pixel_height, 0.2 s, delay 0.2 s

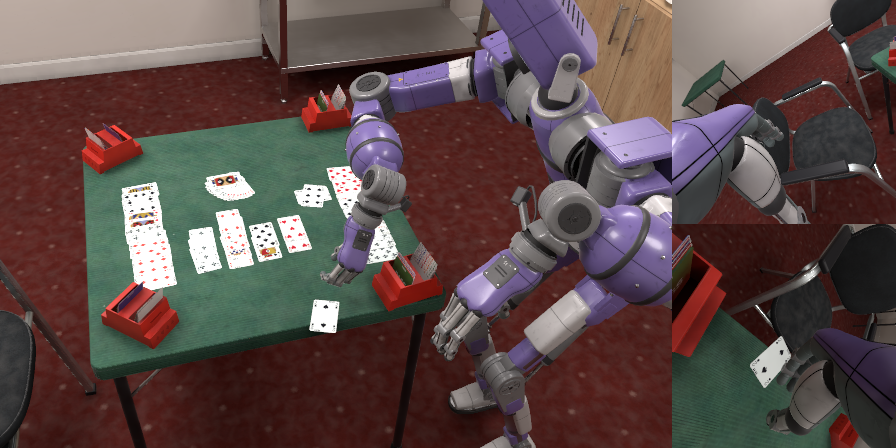R 35 1043 1016, -50 80 32, -2 36 -93, 31, tips 15 23 125, 21 70 125, 4 69 125, -12 70 122. L 225 769 636, 0 100 0, 88 0 47, 96, tips 15 12 123, 21 -106 124, 4 -106 125, -13 -107 122. Camera 1131, 2 67 74, 100 -3 0

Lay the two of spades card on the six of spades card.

R347289080560425519497t500502500i500498500m500499500r500500500 L471325362
